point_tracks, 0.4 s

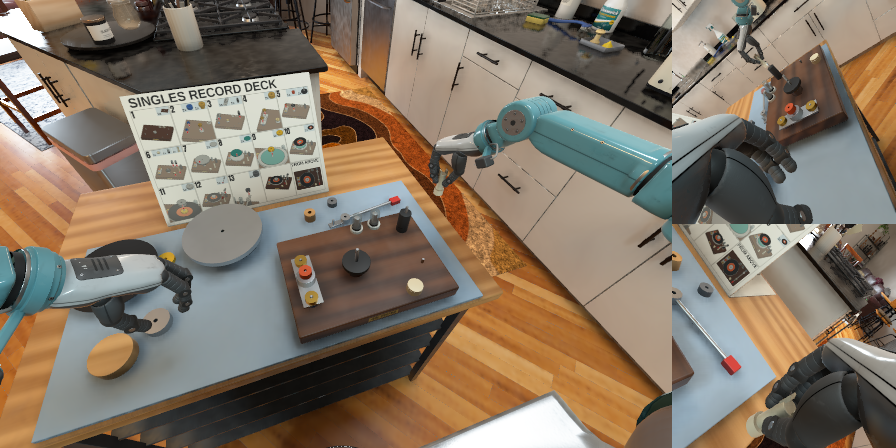R 249 -106 696, 0 66 75, -58 -61 54, 6, tips 15 34 123, 24 55 125, 5 56 124. L -241 122 410, 0 66 75, -73 51 -45, 34, tips 15 -22 124, 24 -71 125, 6 -71 125. Base. Head -18 49. Camera 561, 0 -66 -75
0: (456.2, 132.9, 0.606)
1: (445.0, 181.1, 0.689)
2: (436.4, 175.2, 0.703)
3: (0.015, 0.034, 0.123)
4: (0.024, 0.055, 0.125)
5: (0.005, 0.056, 0.124)
10: (111.9, 263.3, 0.319)
11: (140.8, 324.2, 0.398)
12: (179.7, 299.2, 0.422)
13: (0.015, -0.022, 0.124)
14: (0.024, -0.071, 0.125)
15: (0.006, -0.071, 0.125)
base: (0.000, 0.000, 0.000)
head: (-0.310, 0.848)

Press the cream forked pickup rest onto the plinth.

0: (461.4, 154.2, 0.530)
1: (447.2, 204.6, 0.615)
2: (438.9, 199.6, 0.625)
3: (0.019, 0.066, 0.108)
4: (0.020, 0.038, 0.117)
5: (0.005, 0.041, 0.116)
10: (111.9, 263.4, 0.319)
11: (140.6, 324.3, 0.398)
12: (179.6, 299.2, 0.422)
14: (0.024, -0.072, 0.125)
